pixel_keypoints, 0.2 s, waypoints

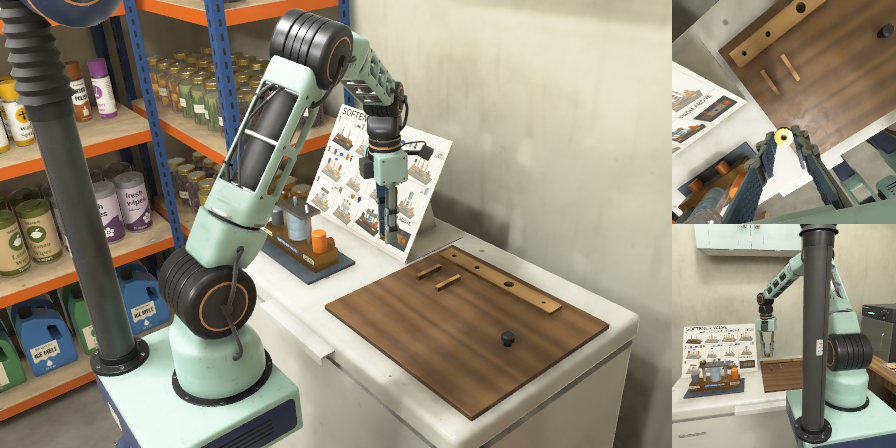R 108 11 1327, 7 88 46, 27 43 -86, 28. Base. Camera 784, -7 -88 -46

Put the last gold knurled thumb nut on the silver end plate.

R539420508537495499542501517 B500500500
